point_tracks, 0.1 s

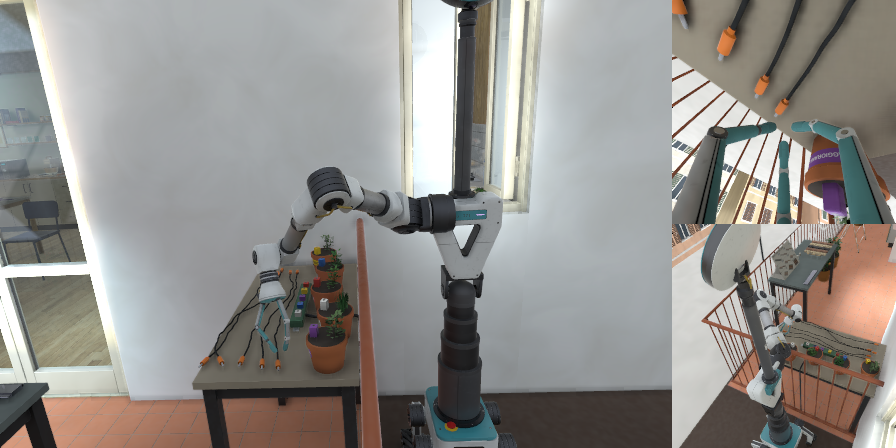R -168 380 1215, 21 95 -23, 97 -17 17, 27, tips 0 -20 199, 17 10 200, -17 10 200. Base. Camera 746, -6 -96 -27
0: (273.6, 307.5, 1.243)
1: (273.0, 348.1, 1.211)
2: (288.0, 344.7, 1.219)
3: (0.000, -0.020, 0.199)
4: (0.017, 0.010, 0.200)
5: (-0.017, 0.010, 0.200)
base: (0.000, 0.000, 0.000)

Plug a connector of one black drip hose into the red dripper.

0: (274.1, 308.9, 1.243)
1: (273.3, 349.6, 1.211)
2: (288.4, 346.1, 1.219)
3: (0.000, -0.021, 0.200)
4: (0.018, 0.009, 0.200)
